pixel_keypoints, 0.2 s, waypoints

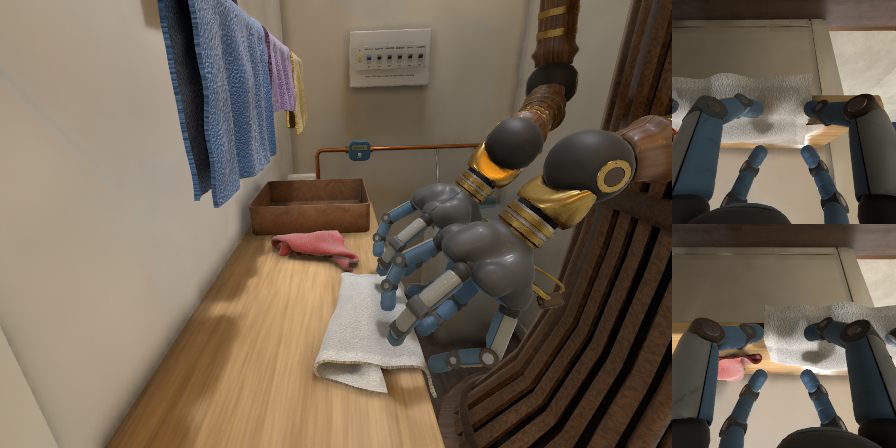R 114 81 625, -60 74 31, -58 -12 -81, 77, tips 0 -49 179, 48 0 179, 0 48 179, -48 0 179. L 107 143 461, -61 73 30, 55 66 -51, 77, tips 0 48 179, 48 0 179, 0 -48 179, -48 0 179. Base. Camera 1202, -3 -93 -36

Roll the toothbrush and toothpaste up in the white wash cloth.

R613501512577570513554568506t500499500i501500500m500502500r499500500 L654579506613715502564620505t500501500i501500500m500499500r498500500 B500500500
